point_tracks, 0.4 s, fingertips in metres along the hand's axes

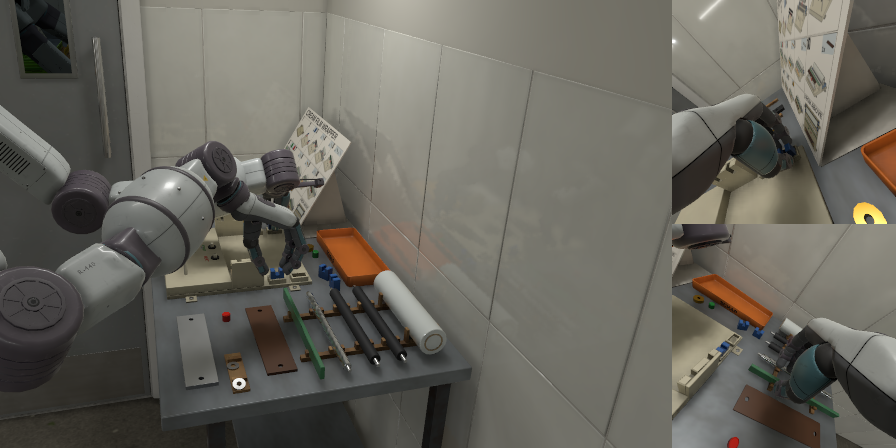R -124 81 1209, 2 91 41, 95 -14 28, 24, tips 21 36 154, 34 80 155, 9 81 154. L -166 -7 1620, -11 82 56, 28 56 -78, 14, tips 21 -41 153, 33 -76 154, 9 -76 154. Base. Camera 1476, 5 -92 -39
0: (269.9, 208.3, 1.161)
1: (262.7, 265.3, 1.203)
2: (284.1, 261.8, 1.216)
3 thumb: (0.021, 0.036, 0.154)
4 index: (0.034, 0.080, 0.155)
5 middle: (0.009, 0.081, 0.154)
10: (275.6, 182.1, 1.553)
11: (274.5, 224.0, 1.606)
12: (272.0, 216.9, 1.633)
13 thumb: (0.021, -0.041, 0.153)
14 index: (0.033, -0.076, 0.154)
15 middle: (0.009, -0.076, 0.154)
base: (0.000, 0.000, 0.000)

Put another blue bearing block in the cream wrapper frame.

0: (300.2, 204.7, 1.230)
1: (297.9, 258.3, 1.277)
2: (316.3, 253.6, 1.288)
3 thumb: (0.022, 0.037, 0.153)
4 index: (0.034, 0.079, 0.155)
5 middle: (0.009, 0.079, 0.154)
10: (275.7, 174.0, 1.541)
11: (275.1, 218.2, 1.589)
12: (271.4, 207.8, 1.628)
13 thumb: (0.021, -0.034, 0.153)
14 index: (0.033, -0.082, 0.154)
15 middle: (0.009, -0.081, 0.154)
